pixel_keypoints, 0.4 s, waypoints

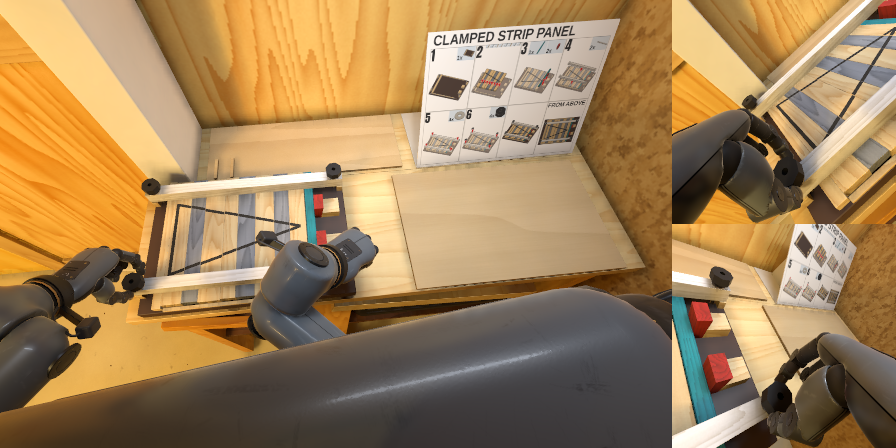R 20 72 613, 1 43 90, 74 -61 29, 16, tips 14 25 123, 26 70 125, 6 44 66, -13 41 59. L -383 109 597, 2 44 90, -4 90 -44, 16, tips 18 -25 123, 26 -70 125, 6 -44 66, -13 -41 59. Base. Head -12 63. Camera 677, 0 -45 -89

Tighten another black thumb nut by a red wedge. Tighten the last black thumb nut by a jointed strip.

R513514503508567496512537508t500496500i500503500m500500501r500500500 L250555498298601498293571499t499502500i500497500m500500501r500500501 B500500500 E499499
